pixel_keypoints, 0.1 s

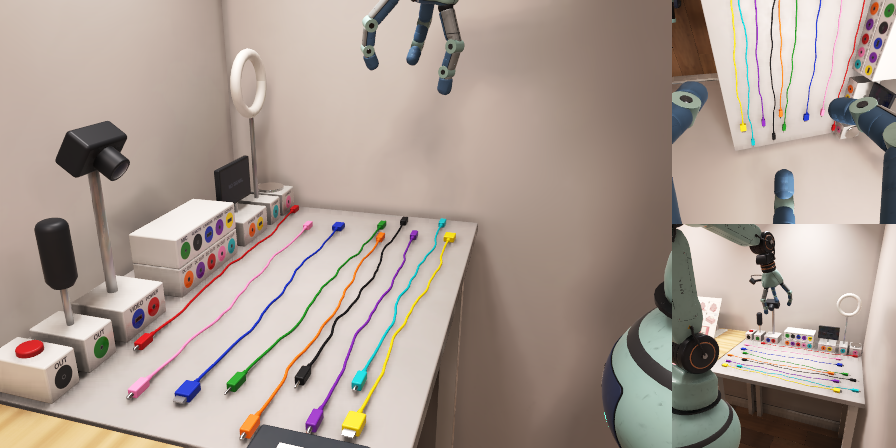R 97 -222 814, -19 81 55, -64 -53 56, 94, tips 0 -72 147, 41 24 147, -41 24 147. Base. Camera 446, -2 -94 -35

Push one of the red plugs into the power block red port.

R595132505597281509549234511t500500500i496497497m504497497
